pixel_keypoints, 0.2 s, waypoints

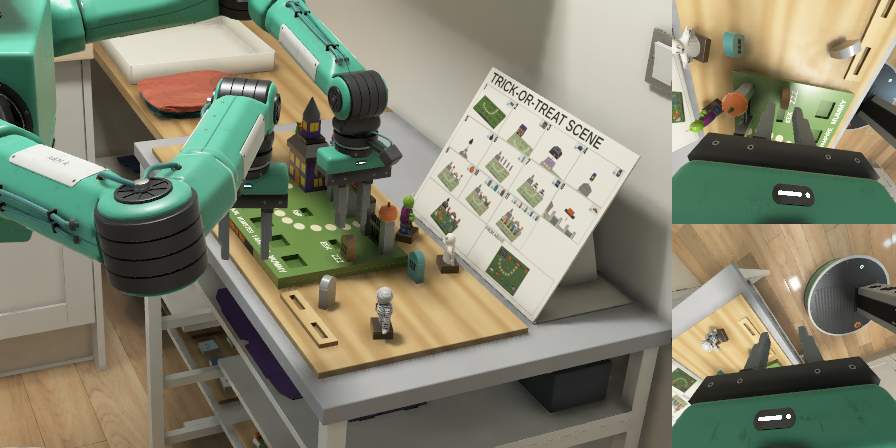R -124 34 1528, -4 89 46, -100 0 -9, 42. L 24 -10 1798, -5 89 46, -91 15 -39, 26. Base. Camera 1709, 5 -89 -45

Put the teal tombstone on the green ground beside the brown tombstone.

R409417500 L532361490512468489540461491 B500500500
